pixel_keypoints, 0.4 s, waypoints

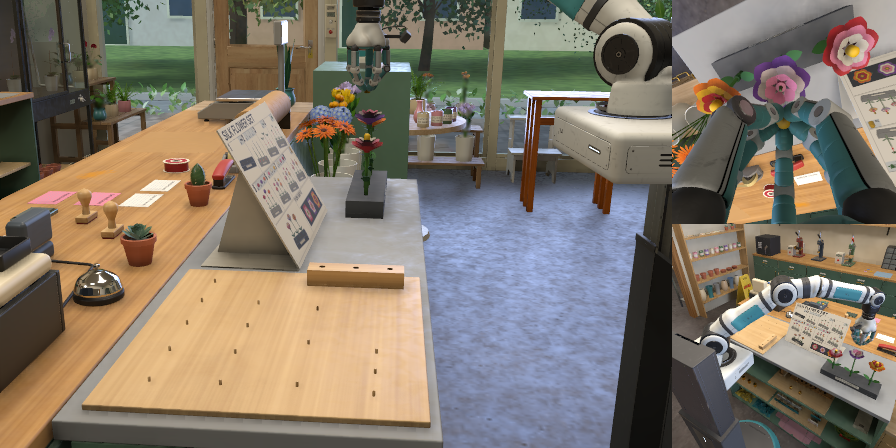R 77 -345 1819, -1 96 28, -98 5 -18, 9, tips 0 -13 146, 12 -4 146, 7 10 146, -7 10 146, -12 -4 146. Base. Camera 484, 1 -96 -29

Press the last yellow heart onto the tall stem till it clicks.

R531220502535294501526294502t500512493i482507488m492486491r510488491l518504488 B500500500
